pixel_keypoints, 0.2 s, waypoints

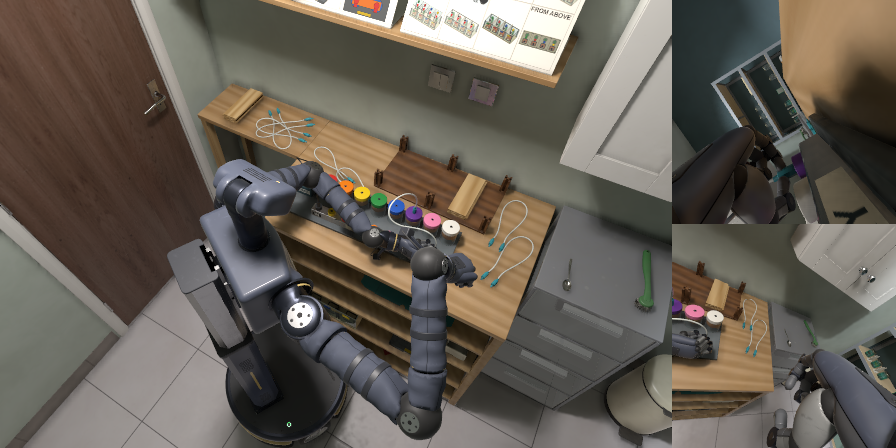R 277 140 1091, 3 58 82, 86 -43 27, 15, tips 17 26 107, 17 68 108, 6 44 74, -10 40 66, -22 39 60. L 339 82 1481, 90 -24 36, -41 -73 54, 0, tips 16 -36 105, 18 -58 108, 7 -44 66, -10 -40 59, -21 -40 54. Base. Camera 2204, -3 -58 -81

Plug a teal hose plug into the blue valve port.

R621545501606588501617578501t500500500i500500500m500500500r500500500l500500499 L569550507597530509601541505t505477484i506524481m500500498r500499499l500499499 B500500500
